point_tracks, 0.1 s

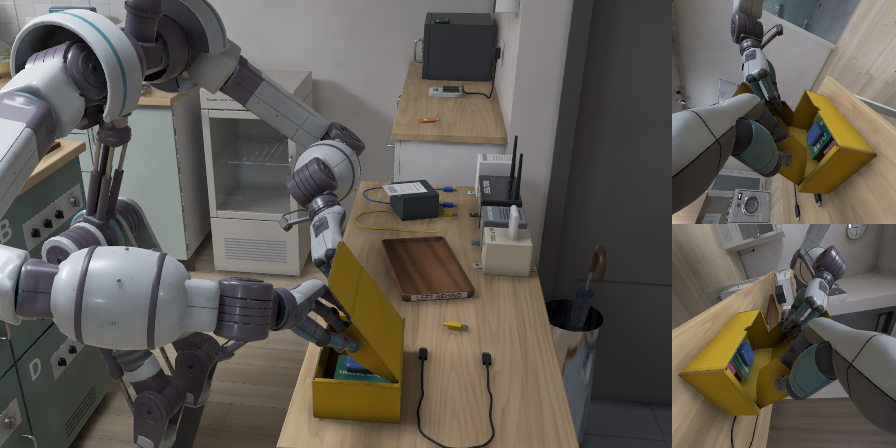R 24 192 1184, 74 57 36, 7 -60 80, 3, tips 23 44 153, 29 68 154, 6 67 153. L 43 132 1330, 58 81 7, 17 -20 96, 1, tips 22 -45 152, 29 -67 154, 6 -66 152. Base. Camera 820, 0 -91 -42
0: (295.8, 298.2, 1.141)
1: (348.9, 340.8, 1.175)
2: (349.7, 331.1, 1.193)
3: (0.023, 0.044, 0.153)
4: (0.029, 0.068, 0.154)
5: (0.006, 0.067, 0.153)
10: (320.8, 241.0, 1.322)
11: (358.2, 290.4, 1.340)
12: (356.6, 293.7, 1.320)
13: (0.022, -0.045, 0.152)
14: (0.029, -0.067, 0.154)
15: (0.006, -0.066, 0.152)
base: (0.000, 0.000, 0.000)

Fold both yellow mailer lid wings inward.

0: (284.8, 311.6, 1.155)
1: (345.2, 345.1, 1.183)
2: (345.4, 336.7, 1.199)
3: (0.021, 0.055, 0.150)
4: (0.029, 0.063, 0.152)
10: (314.2, 249.6, 1.333)
11: (355.4, 295.7, 1.347)
12: (353.7, 299.0, 1.328)
13: (0.023, -0.054, 0.150)
14: (0.029, -0.062, 0.152)
15: (0.006, -0.067, 0.153)
